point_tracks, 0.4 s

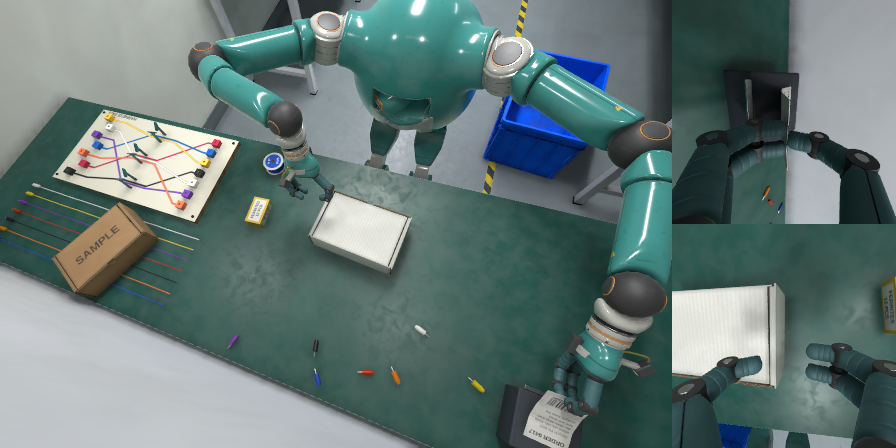R -60 -69 816, 19 63 75, -89 -22 41, 42, tips 0 -30 130, 12 29 131, -12 29 131. L 423 328 568, -22 92 32, -34 24 -91, 0, tips 0 11 130, 12 -5 131, -12 -5 131. Base. Camera 824, -12 -39 -91
0: (299.5, 161.5, 0.726)
1: (322.4, 199.1, 0.804)
2: (302.3, 194.8, 0.829)
3: (0.000, -0.030, 0.130)
4: (0.012, 0.029, 0.131)
5: (-0.012, 0.029, 0.131)
10: (596.7, 349.7, 0.529)
11: (566.4, 405.2, 0.559)
12: (562.7, 396.9, 0.577)
13: (0.000, 0.011, 0.130)
14: (0.012, -0.005, 0.131)
15: (-0.012, -0.005, 0.131)
base: (0.000, 0.000, 0.000)

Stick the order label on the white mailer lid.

0: (299.4, 161.2, 0.726)
1: (322.3, 198.9, 0.803)
2: (302.2, 194.6, 0.828)
4: (0.012, 0.029, 0.130)
10: (612.7, 347.0, 0.494)
11: (581.9, 409.5, 0.517)
12: (577.1, 400.9, 0.536)
13: (0.000, 0.007, 0.127)
14: (0.012, -0.001, 0.129)
15: (-0.012, 0.000, 0.129)
